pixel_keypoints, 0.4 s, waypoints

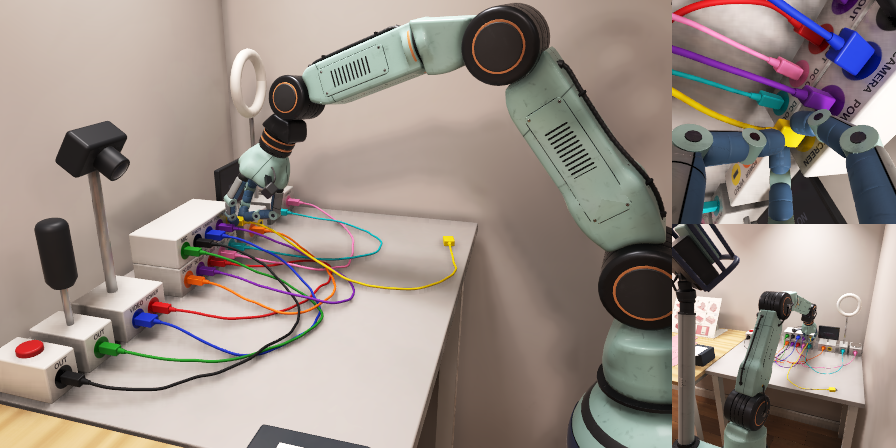R -173 -13 1090, -44 79 44, -85 -52 10, 11, tips 0 -8 134, 16 5 148, -15 5 147. Base. Camera 446, -2 -94 -35

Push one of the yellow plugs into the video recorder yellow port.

R427408503407492503398483502t500503499i483496492m518495491 B500500500
